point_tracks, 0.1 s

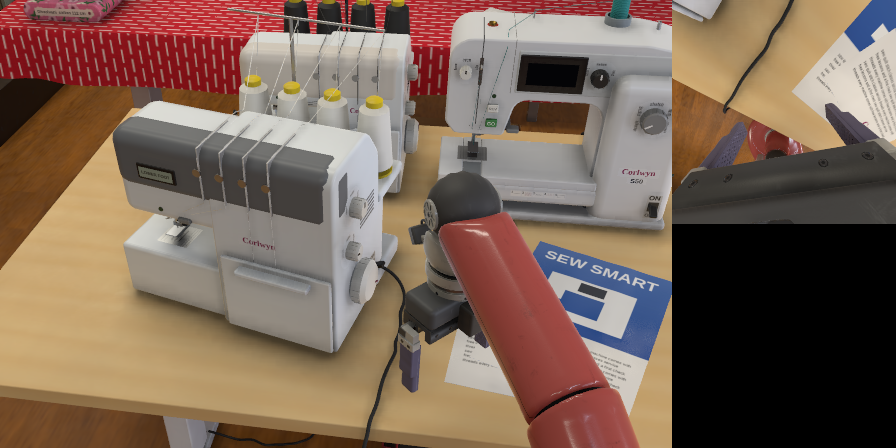R 137 163 901, 2 81 59, 81 -36 46, 110. Camera 1480, -2 -81 -59
0: (454.3, 281.9, 0.830)
1: (406.2, 380.8, 0.871)
2: (484.8, 333.6, 0.932)

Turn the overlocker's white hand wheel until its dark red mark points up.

0: (454.8, 281.7, 0.830)
1: (406.6, 380.6, 0.871)
2: (485.2, 333.4, 0.931)
